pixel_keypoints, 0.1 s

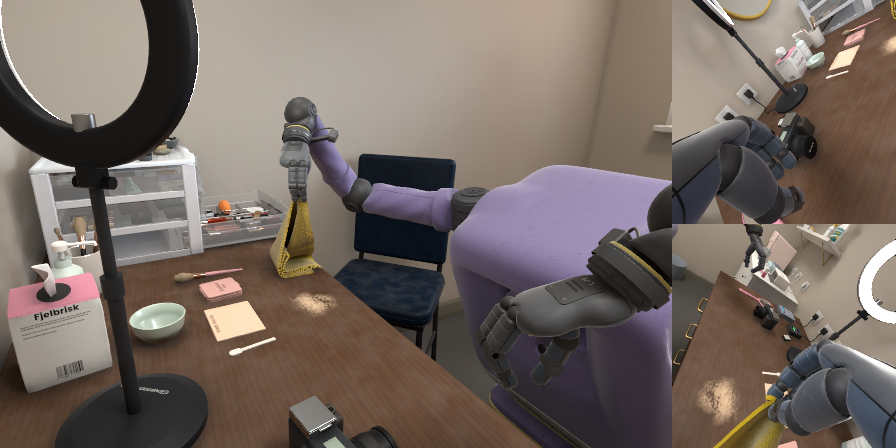R -77 -63 873, -2 98 20, -9 20 -98, 0, tips 16 32 106, 26 45 107, 7 45 107. L 187 146 407, -10 94 31, 99 11 0, 19, tips 17 -23 105, 26 -58 106, 7 -58 106. Camera 420, 1 -95 -30

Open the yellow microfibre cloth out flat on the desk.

R468343453468432449466433448t504532483i500480487m500488494 L717552500t500500500i500500499m500500499
